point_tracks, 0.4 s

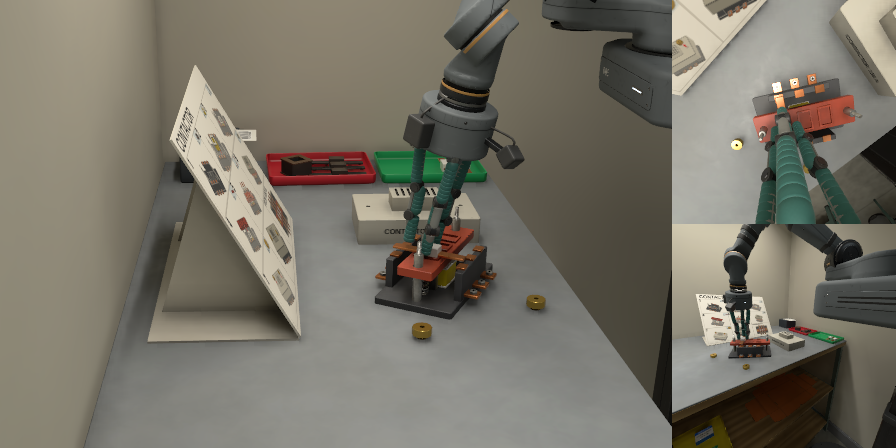R 122 19 1328, -20 88 43, -6 -45 89, 27. Base. Camera 1427, 1 -93 -36
0: (445.2, 157.4, 1.276)
1: (426.1, 244.8, 1.307)
2: (421.2, 229.0, 1.349)
base: (0.000, 0.000, 0.000)

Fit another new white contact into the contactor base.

0: (446.9, 117.3, 1.277)
1: (427.4, 205.4, 1.308)
2: (423.6, 190.9, 1.350)
